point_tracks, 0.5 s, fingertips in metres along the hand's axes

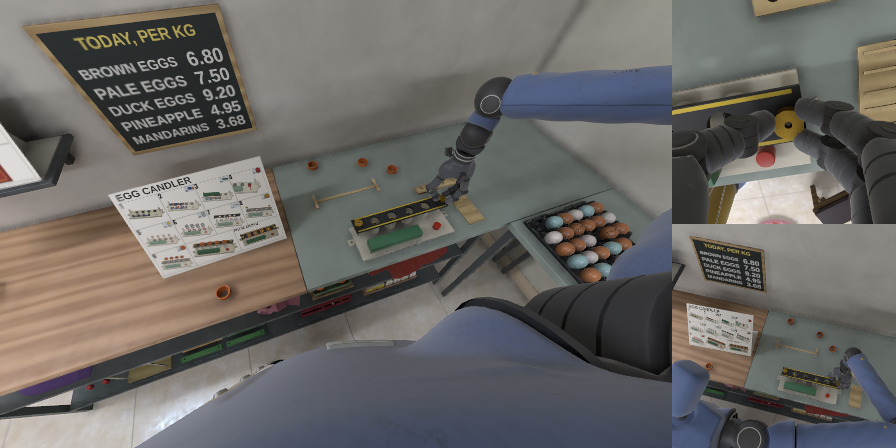R 379 -99 892, 0 56 83, 100 -7 4, 15, tips 0 -19 175, 15 18 177, -15 20 177. Base. Head -14 56. Camera 786, 0 -55 -83
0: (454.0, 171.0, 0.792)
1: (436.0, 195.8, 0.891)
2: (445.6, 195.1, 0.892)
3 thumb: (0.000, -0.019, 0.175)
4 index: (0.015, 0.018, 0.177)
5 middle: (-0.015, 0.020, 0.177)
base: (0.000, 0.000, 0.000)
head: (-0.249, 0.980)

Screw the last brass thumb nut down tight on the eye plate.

0: (453.9, 170.4, 0.793)
1: (438.5, 193.1, 0.897)
2: (443.2, 196.4, 0.889)
3 thumb: (0.000, -0.012, 0.173)
4 index: (0.015, 0.012, 0.175)
5 middle: (-0.015, 0.012, 0.175)
